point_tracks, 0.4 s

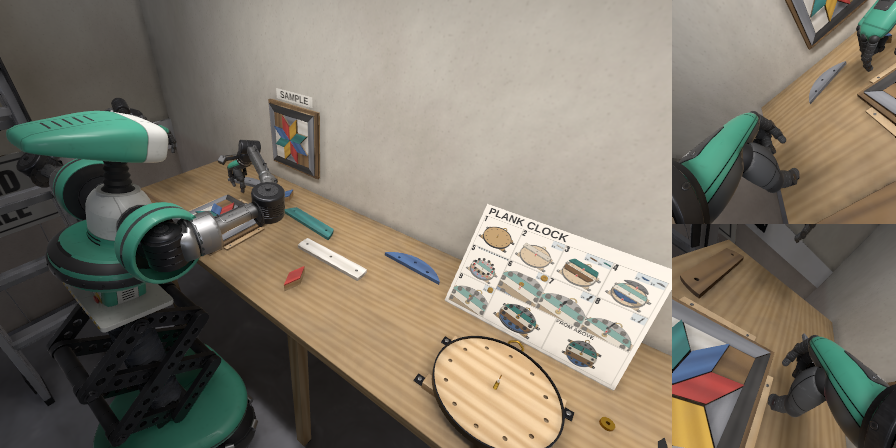R -391 -150 1404, -2 82 57, -68 -42 59, 32, tips 15 14 125, 15 79 125, 7 44 74, -10 40 66, -21 39 60. L -684 -289 1412, -1 82 57, -64 43 -63, 28, tips 15 -17 124, 15 -77 126, 6 -43 74, -10 -40 66, -22 -39 59. Base. Camera 764, 2 -82 -57
0: (232.8, 157.6, 1.336)
1: (240.5, 188.0, 1.389)
2: (233.8, 183.2, 1.420)
3: (0.015, 0.014, 0.125)
4: (0.015, 0.079, 0.125)
5: (0.007, 0.044, 0.074)
6: (-0.010, 0.040, 0.066)
7: (-0.021, 0.039, 0.060)
10: (156.5, 121.6, 1.343)
11: (158.9, 152.9, 1.396)
12: (170.4, 149.3, 1.427)
13: (0.015, -0.017, 0.124)
14: (0.015, -0.077, 0.126)
15: (0.006, -0.043, 0.074)
16: (-0.010, -0.040, 0.066)
17: (-0.022, -0.039, 0.059)
base: (0.000, 0.000, 0.000)

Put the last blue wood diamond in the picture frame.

0: (263.6, 158.4, 1.364)
1: (269.5, 188.3, 1.414)
2: (263.5, 183.3, 1.449)
3: (0.015, 0.015, 0.125)
10: (156.5, 121.5, 1.343)
11: (159.0, 152.8, 1.396)
12: (170.5, 149.2, 1.427)
16: (-0.010, -0.041, 0.066)
17: (-0.021, -0.039, 0.060)
